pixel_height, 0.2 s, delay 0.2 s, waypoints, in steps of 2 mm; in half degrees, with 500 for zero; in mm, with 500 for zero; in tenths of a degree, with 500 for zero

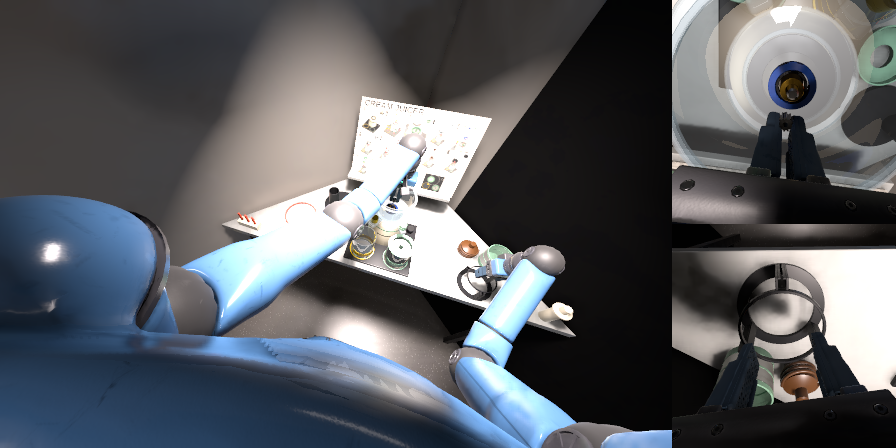R 516 727 277, 3 98 21, -99 0 15, 56. L 218 633 541, 0 100 2, -95 0 32, 12. Base. Camera 1625, 0 83 55, 100 0 0

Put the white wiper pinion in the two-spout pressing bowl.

R488274449500500500500 L394197494500500500488 B500500500
